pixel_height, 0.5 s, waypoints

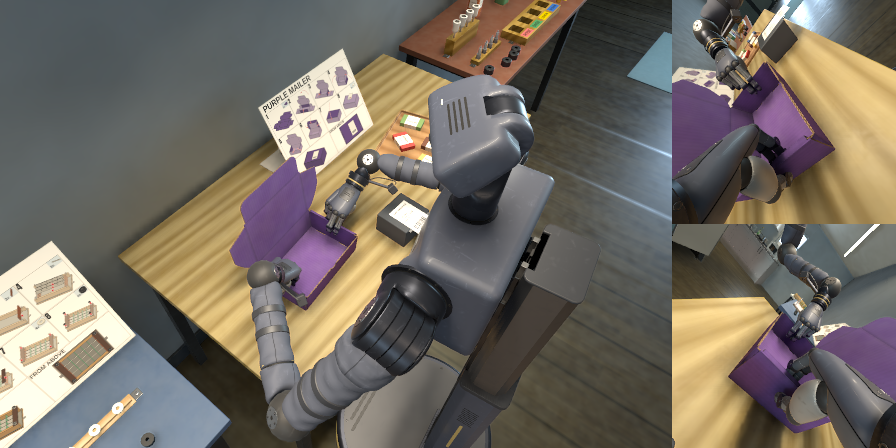R -4 1110 873, -31 94 -16, -48 -30 -83, 3, tips 15 41 122, 23 59 125, 5 59 125, -10 43 56, -22 42 51. L -143 1118 667, -21 98 3, -53 -8 -84, 3, tips 12 -37 123, 21 -55 123, 3 -56 123, -10 -43 56, -22 -41 51. Base. Camera 1161, 0 78 63, 100 0 0

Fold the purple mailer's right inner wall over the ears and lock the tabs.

R335230040513503491502t501499500i500501500m503501500r500499500l500500500 L284289038501500500497t506471486i500512495m502514492r500500500l500500500 B500500500
